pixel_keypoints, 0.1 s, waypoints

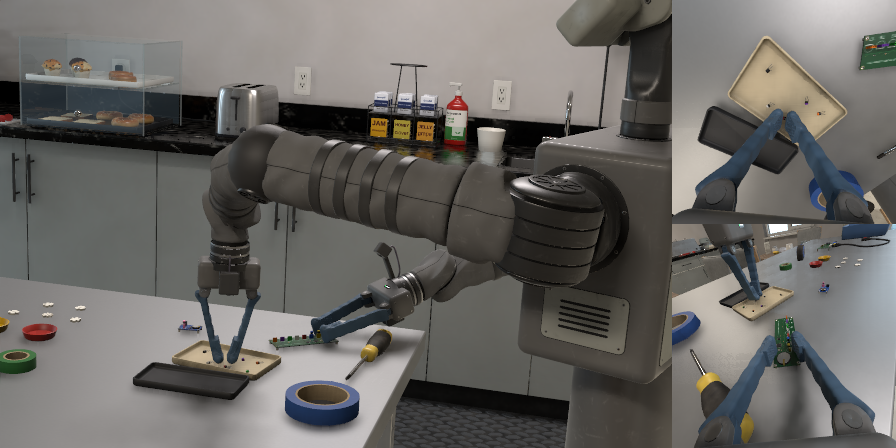R -21 189 1811, -87 37 -32, -41 -22 88, 24. L -183 215 1659, -7 97 22, 99 4 13, 5. Camera 615, 5 -97 -22

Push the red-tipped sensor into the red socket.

R544620501492666501483654501 L392594501398698501380698501
